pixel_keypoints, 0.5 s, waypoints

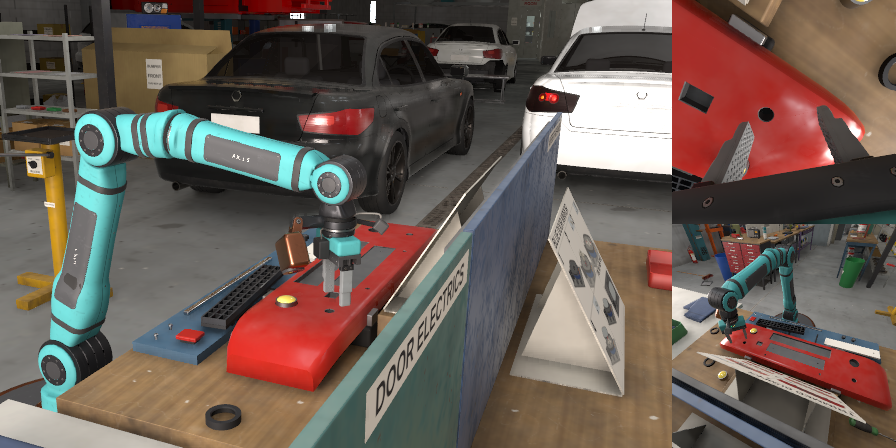R 1 133 1346, -2 96 28, 41 26 -87, 66. Camera 619, 2 -96 -28

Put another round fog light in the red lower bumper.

R569540462555617464577643462
